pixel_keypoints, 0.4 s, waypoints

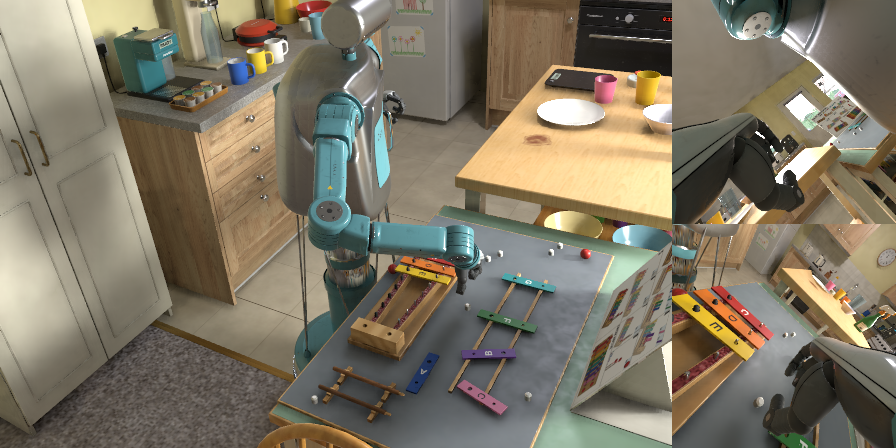R 318 149 1594, 8 83 55, 53 -51 68, 20, tips 17 23 106, 17 71 107, 6 44 74. L 215 -347 2184, 56 81 -16, -34 40 85, 19, tips 16 -23 106, 17 -71 108, 7 -44 74. Base. Camera 1098, -9 -83 -54

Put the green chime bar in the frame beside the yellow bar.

R669557465664627464671610468t500500500i500500500m500500499 L543300500560348502567337498t500500500i500500500m500500500 B500500500
